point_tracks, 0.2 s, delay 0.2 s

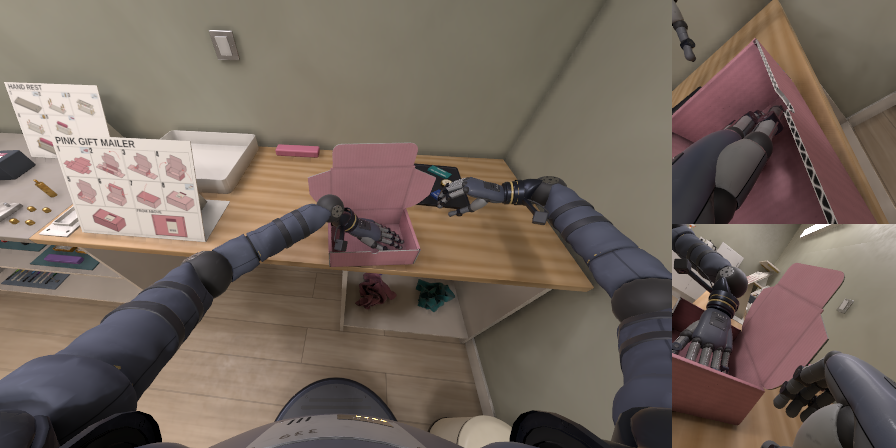R 329 -46 661, -53 44 72, -78 -59 -21, 31, tips 15 24 124, 21 70 126, 4 70 126, -12 70 121, -28 73 109. L 103 87 717, 7 64 76, -100 10 1, 30, tips 56 -104 74, 27 -143 97, 4 -155 100, -18 -144 98, -39 -121 88. Base. Head 0 49. Camera 1375, 0 -66 -75
0: (488.1, 184.3, 0.574)
1: (452.2, 212.6, 0.666)
2: (440.6, 202.3, 0.655)
3: (0.015, 0.024, 0.124)
4: (0.021, 0.070, 0.126)
5: (0.004, 0.070, 0.126)
6: (-0.012, 0.070, 0.121)
7: (-0.028, 0.073, 0.109)
10: (368.9, 226.4, 0.625)
11: (359.4, 250.8, 0.717)
12: (375.0, 249.3, 0.717)
13: (0.056, -0.104, 0.074)
14: (0.027, -0.143, 0.097)
15: (0.004, -0.155, 0.100)
16: (-0.018, -0.144, 0.098)
17: (-0.039, -0.121, 0.088)
base: (0.000, 0.000, 0.000)
head: (-0.001, 0.849)

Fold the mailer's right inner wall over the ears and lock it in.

0: (469.9, 181.2, 0.634)
1: (436.3, 206.1, 0.723)
2: (426.8, 194.3, 0.714)
3: (0.015, 0.024, 0.125)
7: (-0.028, 0.072, 0.109)
10: (369.7, 229.6, 0.636)
11: (359.8, 253.5, 0.725)
12: (370.6, 253.0, 0.727)
14: (0.026, -0.142, 0.098)
15: (0.008, -0.131, 0.121)
16: (-0.018, -0.144, 0.099)
17: (-0.040, -0.123, 0.085)
